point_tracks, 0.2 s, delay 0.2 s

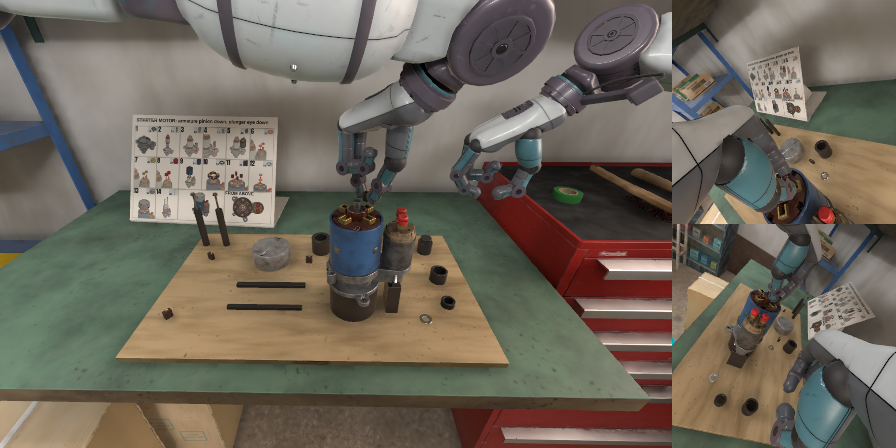R 262 -47 523, 1 86 52, -97 -12 22, 7, tips 24 39 134, 26 78 136, 9 54 93. L 48 -53 461, -5 83 56, 77 39 -50, 0, tips 22 -46 153, 24 -70 155, 9 -54 83. Base. Camera 436, 0 -86 -52
0: (503.5, 126.4, 0.461)
1: (492.0, 196.9, 0.520)
2: (475.8, 195.3, 0.526)
3: (0.024, 0.039, 0.134)
4: (0.026, 0.078, 0.136)
5: (0.009, 0.054, 0.093)
10: (376.2, 108.3, 0.394)
11: (371.4, 190.9, 0.456)
12: (360.8, 186.6, 0.466)
13: (0.022, -0.046, 0.153)
14: (0.024, -0.070, 0.155)
15: (0.009, -0.054, 0.083)
base: (0.000, 0.000, 0.000)

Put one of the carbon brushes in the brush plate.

0: (503.7, 126.3, 0.460)
1: (492.1, 196.9, 0.520)
2: (475.9, 195.3, 0.525)
10: (375.6, 115.0, 0.398)
11: (371.0, 196.0, 0.461)
12: (360.5, 191.6, 0.471)
13: (0.022, -0.051, 0.151)
14: (0.026, -0.066, 0.153)
15: (0.009, -0.054, 0.084)
